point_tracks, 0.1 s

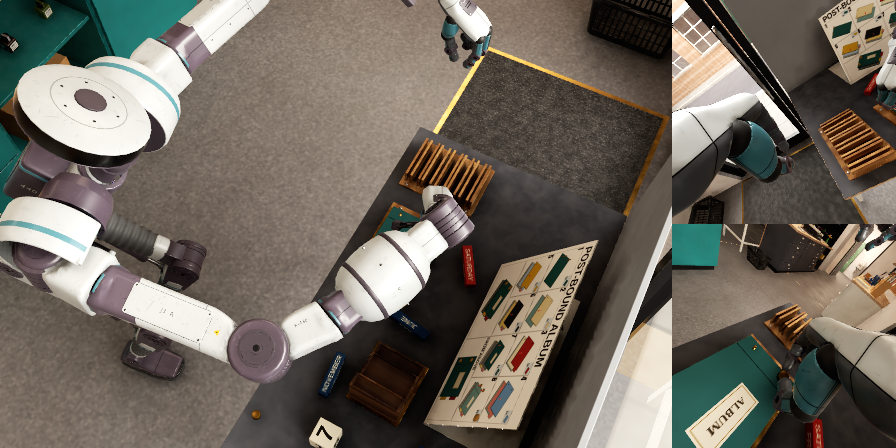R 219 3 1669, 1 49 87, 15 -86 48, 5, tips 24 38 133, 27 72 136, 8 54 93. L 288 -381 1636, 1 49 87, -87 -43 25, 2, tips 21 -41 153, 24 -74 155, 9 -54 92. Base. Camera 2372, -1 -49 -87
0: (434.2, 197.9, 1.564)
1: (428.0, 229.0, 1.663)
2: (428.9, 219.9, 1.675)
3: (0.024, 0.038, 0.133)
4: (0.027, 0.072, 0.136)
5: (0.008, 0.054, 0.093)
10: (468.7, 18.1, 1.532)
11: (456.1, 55.1, 1.639)
12: (465.0, 58.7, 1.634)
13: (0.021, -0.041, 0.153)
14: (0.024, -0.074, 0.155)
15: (0.009, -0.054, 0.092)
base: (0.000, 0.000, 0.000)

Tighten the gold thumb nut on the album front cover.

0: (434.4, 198.6, 1.563)
1: (427.5, 228.6, 1.664)
2: (429.6, 221.5, 1.673)
3: (0.024, 0.042, 0.132)
4: (0.027, 0.070, 0.134)
5: (0.008, 0.054, 0.090)
10: (468.7, 18.1, 1.532)
11: (456.0, 55.1, 1.639)
12: (465.0, 58.7, 1.633)
13: (0.022, -0.041, 0.153)
15: (0.009, -0.054, 0.093)
